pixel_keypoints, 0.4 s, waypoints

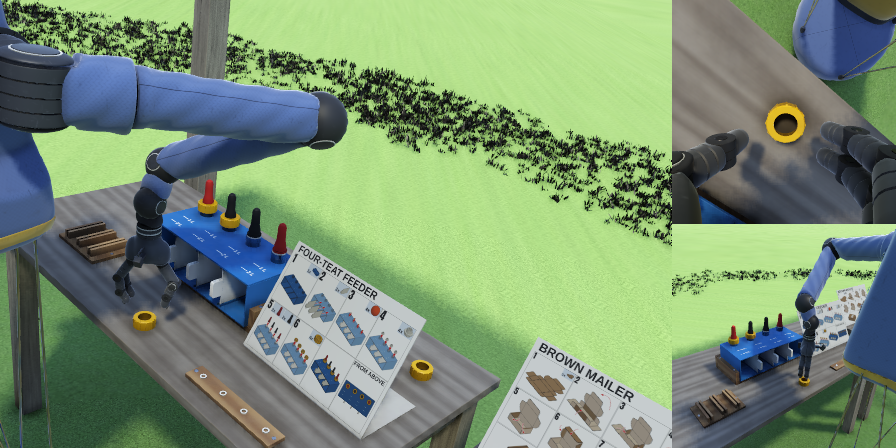R -479 184 1816, -14 89 43, -98 -20 8, 74, tips 0 -49 176, 15 48 178, -15 47 178. Base. Camera 1093, 14 -89 -43

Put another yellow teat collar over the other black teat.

R312578515329643514292631514t500499500m500501500 B500500500
